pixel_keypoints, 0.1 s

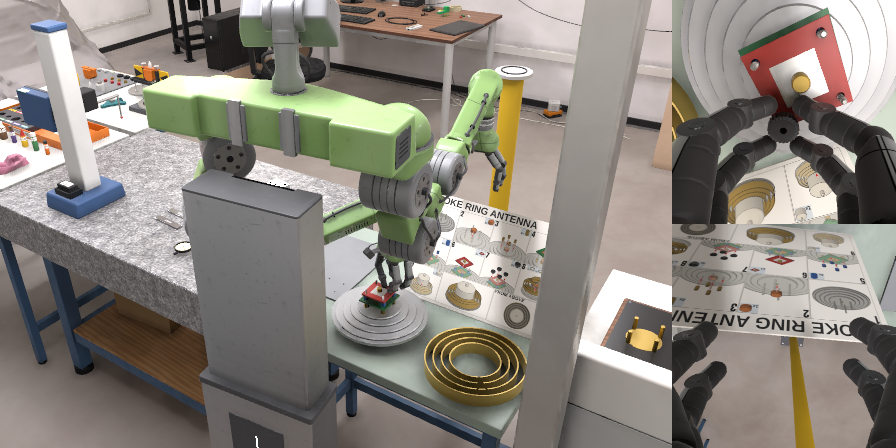R 370 -117 1760, 2 86 50, -88 -22 41, 100, tips 18 -58 146, 18 58 147, -18 58 147, -18 -58 147. L 149 156 1737, 2 86 50, -50 -43 75, 11, tips 19 13 146, 18 -13 146, -18 -14 147, -18 13 146. Base. Camera 1139, -2 -86 -50

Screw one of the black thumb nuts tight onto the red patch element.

R642370500662439499616426501t500500501i500500500m500500500r500500500 L557530500552585496560589504t500500500i500500500m500500500r500500500 B500500500
